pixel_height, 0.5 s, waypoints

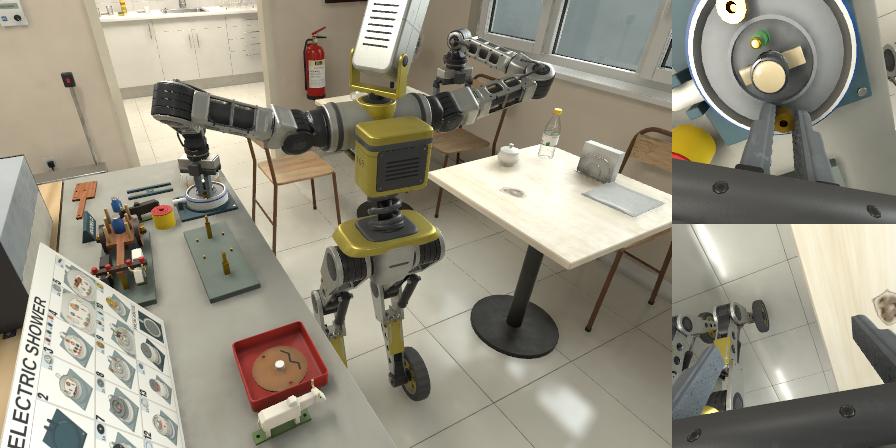R 397 456 1482, 0 100 0, 94 0 35, 110. L -409 630 1162, 0 100 0, 99 0 -15, 17. Base. Camera 697, 0 54 84, 100 1 0

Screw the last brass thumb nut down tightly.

R449102241 L204192066500625500484
